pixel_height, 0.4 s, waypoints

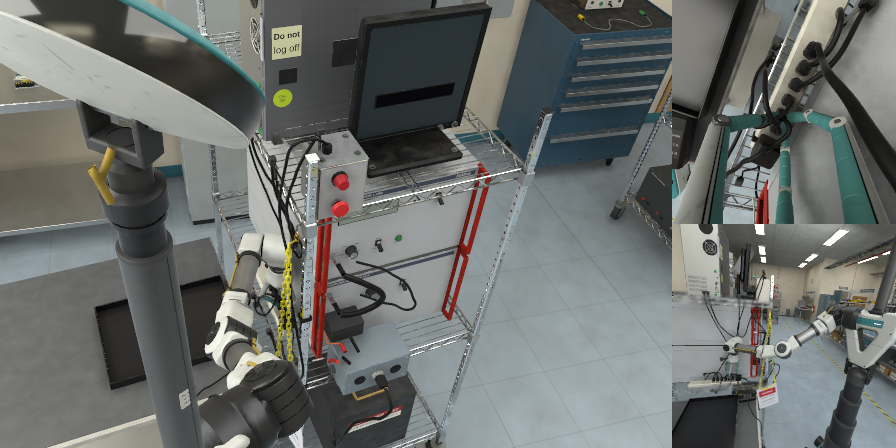R -70 1522 1307, 3 98 18, 95 -8 31, 6, tips 0 -13 198, 9 5 198, -3 4 196. Base. Camera 1608, 4 67 74, 100 -6 0

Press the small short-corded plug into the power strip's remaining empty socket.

R282306072497500499504t500519495i480488492m515489494
